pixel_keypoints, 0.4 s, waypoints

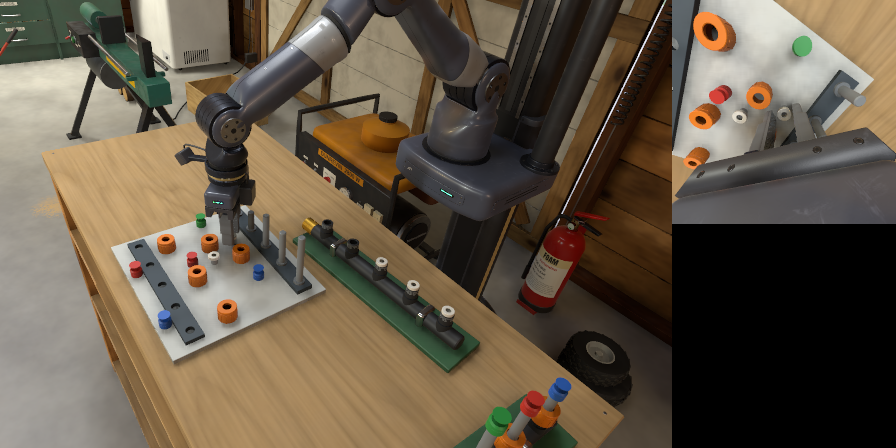R -194 16 850, -9 79 61, 9 -60 79, 27. Base. Camera 577, 10 -79 -60

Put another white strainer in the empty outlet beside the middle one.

R391428500391521503397501497 B500500500
